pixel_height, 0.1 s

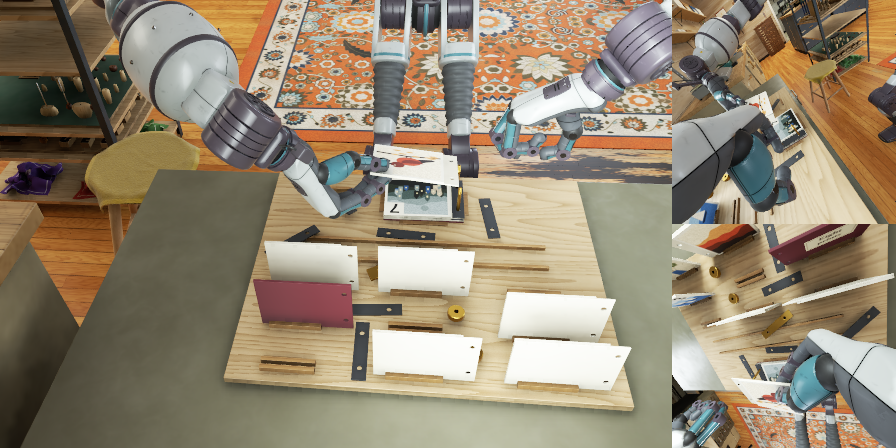R 33 624 751, 83 17 53, -9 98 -18, 0, tips 22 47 153, 29 67 154, 6 67 155. L 286 650 798, 0 100 0, 99 0 -11, 13, tips 24 -35 133, 26 -82 135, 9 -55 93. Base. Camera 772, -4 70 71, 100 5 0

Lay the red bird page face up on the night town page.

R387176116516500499499t501512496i500492497m501495497 L529159122500500500501t500500500i500501500m500500500 B500500500
